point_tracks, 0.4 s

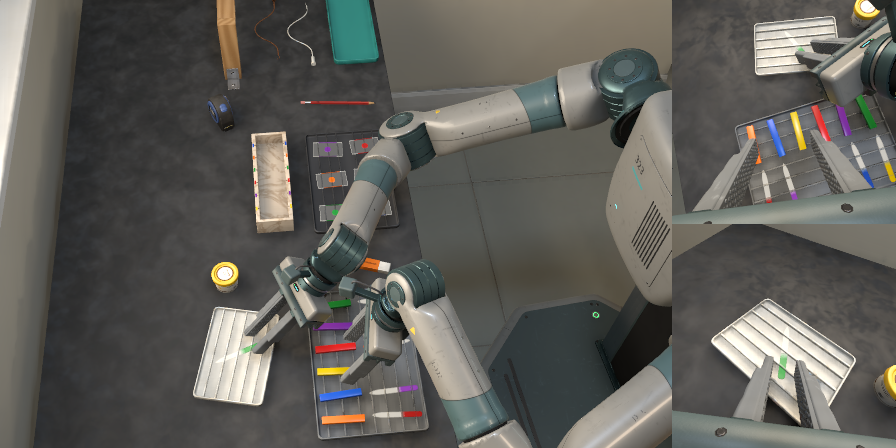R -149 216 1559, -62 66 42, -43 -74 52, 29. L 26 229 1433, -36 52 77, 6 -81 58, 70. Camera 1437, 1 -57 -82
0: (294.1, 298.6, 1.508)
1: (260.6, 348.9, 1.546)
2: (250.7, 327.7, 1.571)
10: (377.4, 325.9, 1.340)
11: (351.1, 332.4, 1.459)
12: (348.5, 379.7, 1.407)

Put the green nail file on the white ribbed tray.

0: (297.3, 276.6, 1.454)
1: (274.1, 336.9, 1.497)
2: (256.0, 301.3, 1.538)
10: (377.3, 325.8, 1.340)
11: (351.1, 332.4, 1.459)
12: (348.6, 379.7, 1.407)
